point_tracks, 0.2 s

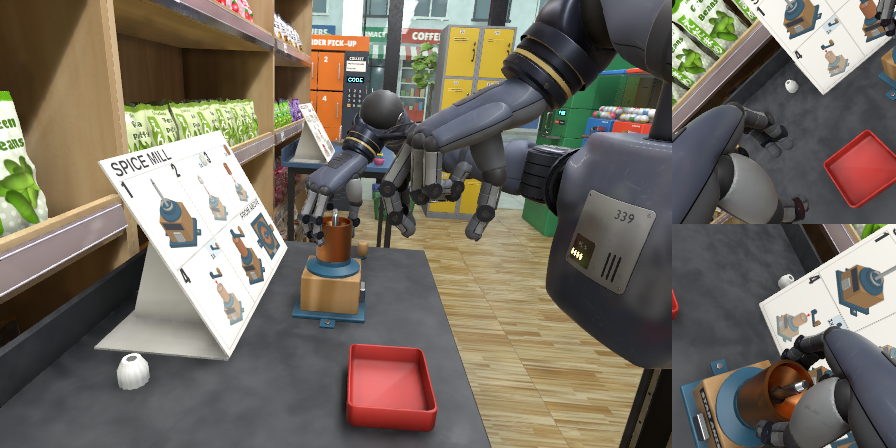R -4 15 695, -4 95 31, -80 16 -57, 50, tips 17 14 124, 23 79 125, 5 78 125, -10 40 61, -21 39 55. L 101 -1 400, -5 95 31, 98 10 -15, 46, tips 15 -16 124, 24 -77 125, 6 -78 125, -10 -40 66, -21 -39 59. Base. Camera 1198, 4 -95 -31
0: (335.3, 160.6, 0.658)
1: (349.0, 228.8, 0.714)
2: (315.4, 235.8, 0.675)
3: (0.017, 0.014, 0.124)
4: (0.023, 0.079, 0.125)
5: (0.005, 0.078, 0.125)
6: (-0.010, 0.040, 0.061)
7: (-0.021, 0.039, 0.055)
10: (457.6, 91.6, 0.364)
11: (475.6, 225.6, 0.395)
12: (405.4, 218.7, 0.405)
13: (0.015, -0.016, 0.124)
14: (0.024, -0.077, 0.125)
15: (0.006, -0.078, 0.125)
16: (-0.010, -0.040, 0.066)
17: (-0.021, -0.039, 0.059)
base: (0.000, 0.000, 0.000)

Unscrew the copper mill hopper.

0: (336.0, 160.4, 0.657)
1: (341.4, 227.7, 0.718)
2: (324.2, 236.8, 0.670)
3: (0.020, 0.014, 0.124)
4: (0.024, 0.079, 0.125)
5: (0.006, 0.077, 0.125)
6: (-0.010, 0.040, 0.063)
7: (-0.020, 0.039, 0.057)
10: (458.5, 91.3, 0.363)
11: (476.5, 225.5, 0.395)
12: (405.9, 218.6, 0.405)
15: (0.006, -0.077, 0.126)
